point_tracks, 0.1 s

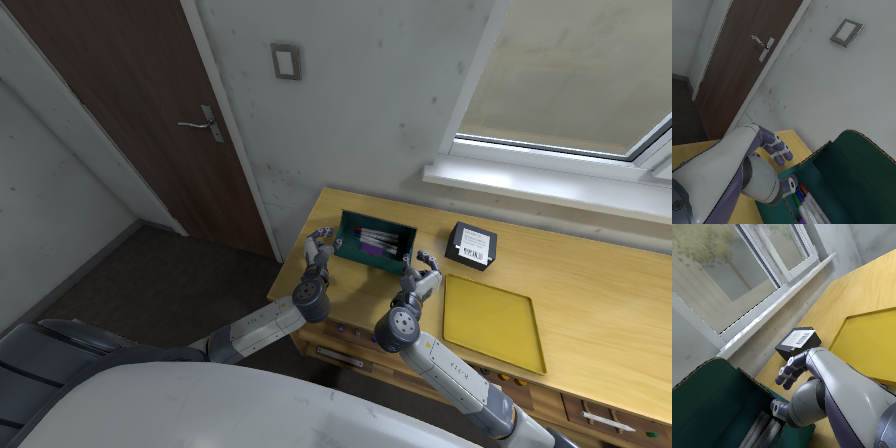R 212 91 610, -6 -53 85, 100 -5 4, 20, tips 15 29 125, 24 64 125, 7 65 125, -10 40 65, -22 39 60. L -5 37 661, 63 -35 70, 75 49 -43, 20, tips 16 -29 124, 24 -64 126, 6 -65 125, -10 -40 65, -22 -40 59. Base. Camera 629, 0 -66 -75
0: (431.8, 291.0, 0.508)
1: (405.8, 256.9, 0.609)
2: (420.3, 256.0, 0.611)
3: (0.015, 0.029, 0.125)
4: (0.024, 0.064, 0.125)
5: (0.007, 0.065, 0.125)
6: (-0.010, 0.040, 0.065)
7: (-0.022, 0.039, 0.060)
10: (303.7, 253.5, 0.577)
11: (338.5, 239.1, 0.652)
12: (328.2, 232.0, 0.669)
13: (0.016, -0.029, 0.124)
14: (0.024, -0.064, 0.126)
15: (0.006, -0.065, 0.125)
16: (-0.010, -0.040, 0.065)
17: (-0.022, -0.040, 0.059)
base: (0.000, 0.000, 0.000)

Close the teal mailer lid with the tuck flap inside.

0: (441.6, 292.5, 0.471)
1: (411.1, 259.5, 0.578)
2: (426.7, 257.5, 0.578)
5: (0.006, 0.065, 0.126)
6: (-0.010, 0.040, 0.066)
7: (-0.021, 0.039, 0.059)
10: (293.8, 246.9, 0.557)
11: (331.3, 238.3, 0.635)
12: (321.6, 230.3, 0.654)
13: (0.015, -0.029, 0.124)
15: (0.007, -0.065, 0.125)
17: (-0.022, -0.039, 0.058)
